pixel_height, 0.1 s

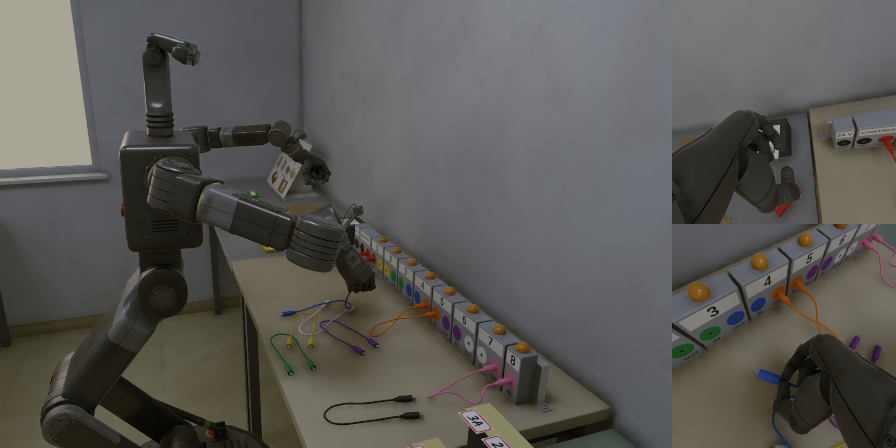R 67 580 1287, 4 86 51, 71 34 -62, 0, tips 17 38 106, 19 55 108, 6 44 64, -10 43 57, -21 42 52. L -58 420 1772, 20 95 -25, -78 0 -62, 13, tips 17 -27 107, 18 -67 108, 6 -43 74, -10 -41 66, -22 -39 59. Base. Camera 652, 0 30 95, 100 -1 0

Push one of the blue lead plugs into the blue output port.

R368290057501536502500t501503498i501497498m500500501r500500500l500500501 L318185232500500500501t500500500i500500500m500500500r500500500l500500499 B500500500
